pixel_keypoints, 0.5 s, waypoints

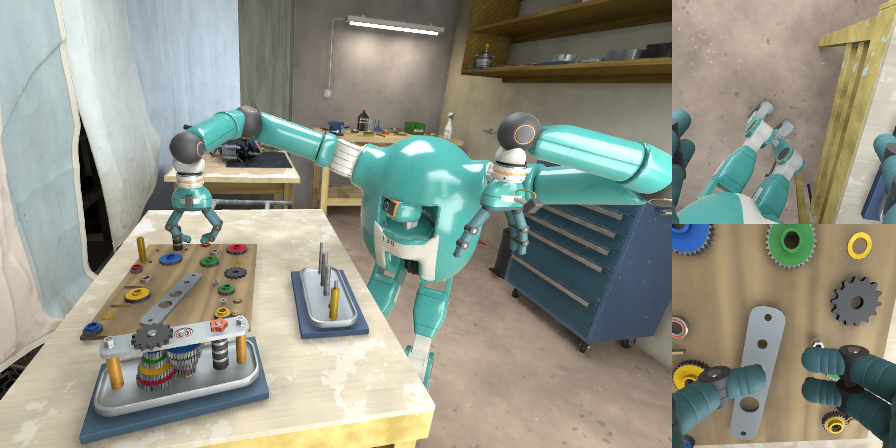R -352 46 886, -4 94 34, 98 -3 20, 22, tips 0 -20 130, 12 19 130, -12 19 131. L 321 50 731, -7 93 36, -95 4 -30, 126, tips 0 75 145, 12 -74 147, -12 -74 147. Base. Camera 503, 7 -93 -36

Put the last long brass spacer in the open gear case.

R298448587294511582313511584t500499500i500500500m500501500 L665452500 B500500500
